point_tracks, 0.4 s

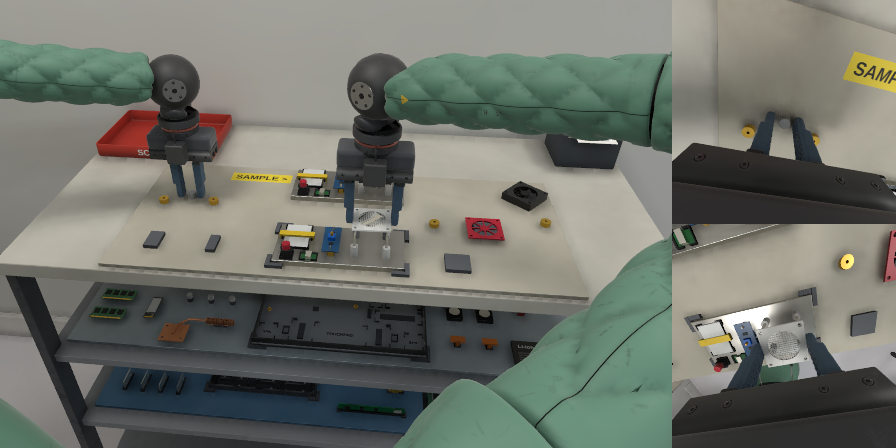R 57 -14 869, -1 82 57, 100 6 -6, 59. L -270 -64 1034, 0 82 58, 100 6 -8, 26. Camera 569, 1 -82 -58
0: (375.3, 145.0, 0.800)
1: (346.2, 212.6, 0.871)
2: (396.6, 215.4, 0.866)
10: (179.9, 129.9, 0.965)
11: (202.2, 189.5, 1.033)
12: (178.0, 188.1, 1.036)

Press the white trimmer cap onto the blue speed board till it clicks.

0: (375.3, 148.4, 0.803)
1: (350.1, 215.8, 0.874)
2: (392.7, 218.2, 0.869)
10: (179.9, 129.9, 0.965)
11: (202.2, 189.4, 1.033)
12: (178.0, 188.1, 1.036)
